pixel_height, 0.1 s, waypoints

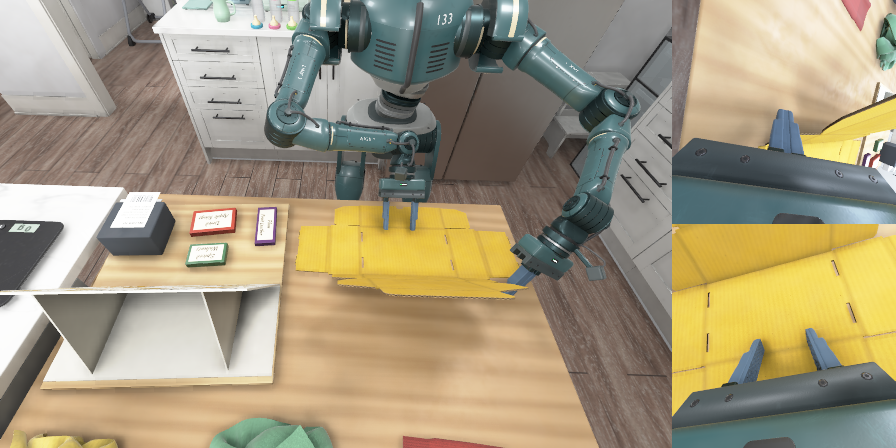R 176 642 527, -1 74 -67, -100 0 2, 59. L 375 604 319, -49 79 -36, -85 -52 3, 0. Base. Camera 660, 1 77 64, 100 -2 0

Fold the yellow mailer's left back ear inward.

R397227007503500501501 L493282043498499497500 B500500500
